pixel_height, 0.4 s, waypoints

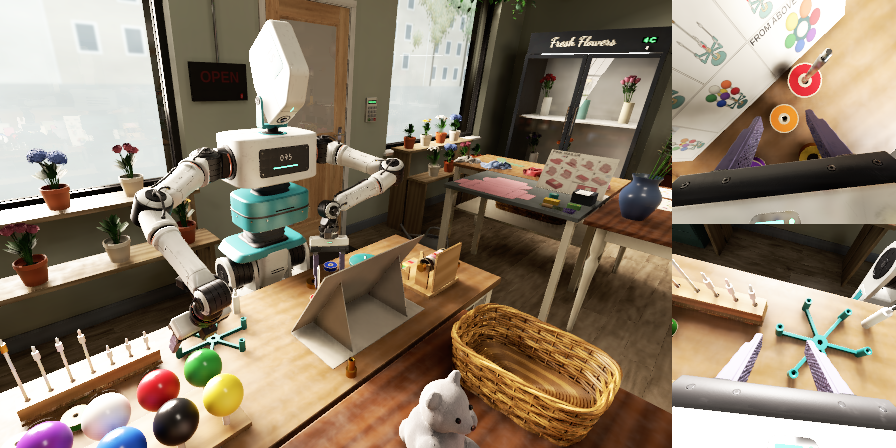R -359 647 753, -45 79 42, 67 -1 74, 71. L -2 672 1081, 3 98 -22, -99 0 -14, 72. Base. Camera 733, 1 38 92, 100 -3 0

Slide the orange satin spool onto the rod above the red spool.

R143358084499450500500 L328282061500499500500 B500500500
